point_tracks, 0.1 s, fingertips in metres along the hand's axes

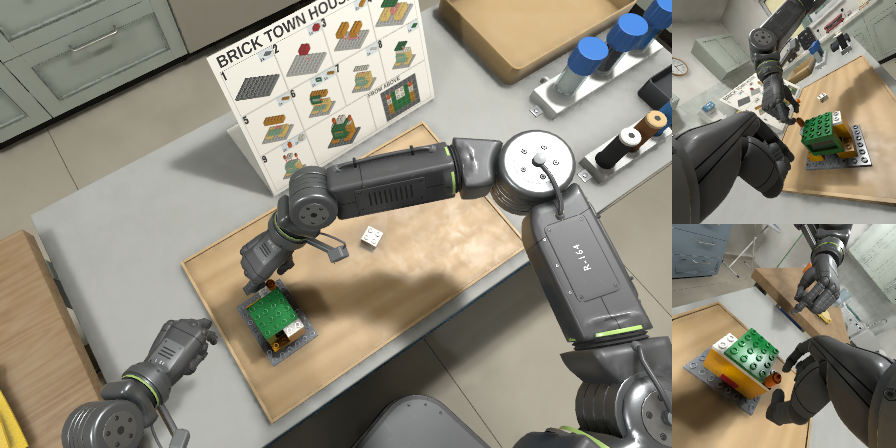R -110 92 805, -3 39 92, -82 52 -25, 15, tips 14 19 90, 16 56 92, 6 37 54, -9 36 47, -18 35 43. L -192 180 737, 19 13 97, -38 93 -5, 0, tips 17 -37 67, 15 -40 104, 5 -37 62, -8 -34 55, -19 -32 50. Base. Camera 1733, 1 -38 -93
0: (261.6, 254.1, 0.695)
1: (278.1, 272.5, 0.810)
2: (260.3, 283.8, 0.801)
3 thumb: (0.014, 0.019, 0.090)
4 index: (0.016, 0.056, 0.092)
5 middle: (0.006, 0.037, 0.054)
6 ring: (-0.009, 0.036, 0.047)
7 little: (-0.018, 0.035, 0.043)
10: (168.7, 350.6, 0.620)
11: (207.7, 346.5, 0.737)
12: (212.8, 334.3, 0.738)
13 thumb: (0.017, -0.037, 0.067)
14 index: (0.015, -0.040, 0.104)
15 middle: (0.005, -0.037, 0.062)
16 ring: (-0.008, -0.034, 0.055)
17 little: (-0.019, -0.032, 0.050)
base: (0.000, 0.000, 0.000)

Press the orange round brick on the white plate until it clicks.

0: (281.3, 222.8, 0.704)
1: (296.1, 245.1, 0.818)
2: (277.3, 255.7, 0.810)
3 thumb: (0.014, 0.018, 0.090)
4 index: (0.014, 0.060, 0.092)
5 middle: (0.006, 0.036, 0.060)
6 ring: (-0.009, 0.035, 0.052)
7 little: (-0.018, 0.034, 0.047)
10: (207.1, 306.4, 0.637)
11: (239.2, 309.0, 0.754)
12: (244.1, 297.1, 0.754)
13 thumb: (0.017, -0.037, 0.068)
